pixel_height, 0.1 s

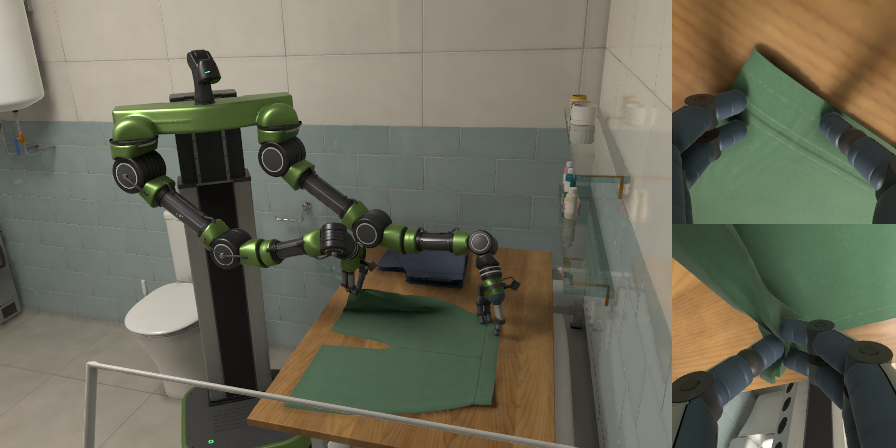R 21 808 1571, 6 98 20, -61 19 -77, 0, tips 0 -9 144, 12 6 146, -12 5 146. L 402 891 1466, 0 100 0, 20 0 -98, 50, tips 0 34 146, 12 -34 146, -12 -33 146. Base. Camera 909, -2 35 93, 100 5 0

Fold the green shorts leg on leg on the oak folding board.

R356288101t500525484i500479488m500480489 L491326014500500500481t500495500i500504500m500505500 B500500500
